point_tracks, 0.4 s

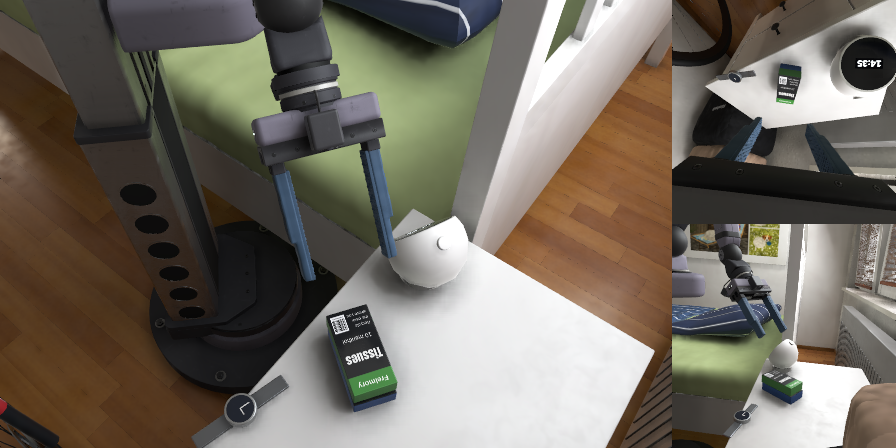R 13 36 651, 23 95 20, 95 -26 17, 81. Camera 1391, -1 -58 -81
0: (321.3, 147.9, 0.627)
1: (302.1, 268.2, 0.642)
2: (390.0, 243.2, 0.659)

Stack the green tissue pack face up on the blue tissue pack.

done
